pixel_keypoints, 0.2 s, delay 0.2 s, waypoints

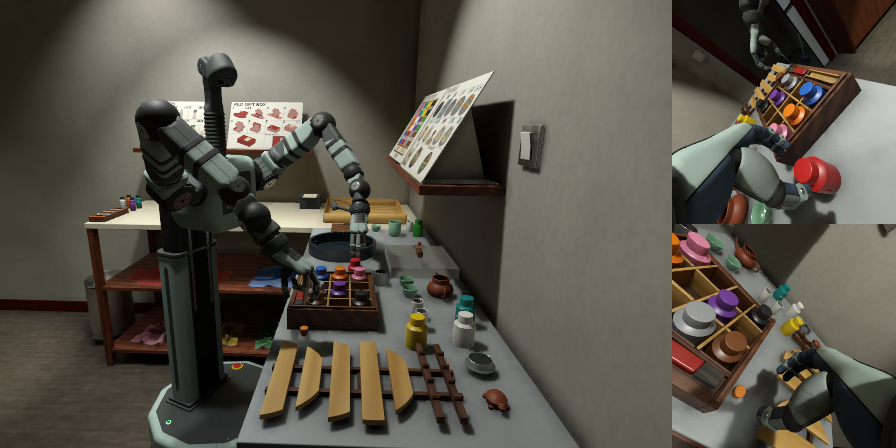R -82 162 889, -2 97 24, 98 7 -20, 45, tips 13 10 104, 20 68 105, 6 69 106, -8 34 55. L 60 84 1221, -1 97 24, 3 -24 97, 49, tips 13 -8 105, 20 -70 105, 6 -70 105, -8 -33 55. Base. Camera 1282, 1 -97 -25

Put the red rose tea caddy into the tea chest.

R463529499447603500478608498t500500500i500500500m500501500r500500500 L519484502519535498519544506t500499500i499500500m500500500r500499500 B500500499
